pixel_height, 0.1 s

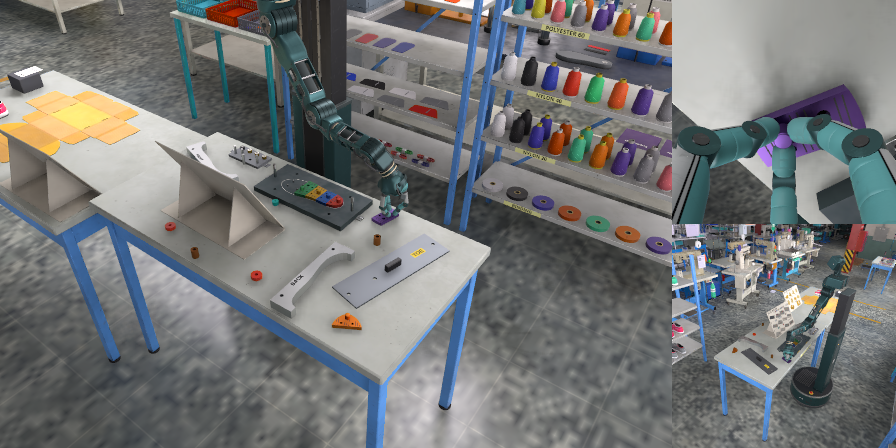R 177 1176 1552, 0 100 0, -97 0 25, 9, tips 0 -13 152, 10 6 152, -12 7 152. Base. Camera 1204, -1 62 78, 100 1 0

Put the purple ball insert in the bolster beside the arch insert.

R390210028500500500491t500510495i486492491m514493492 B500500500
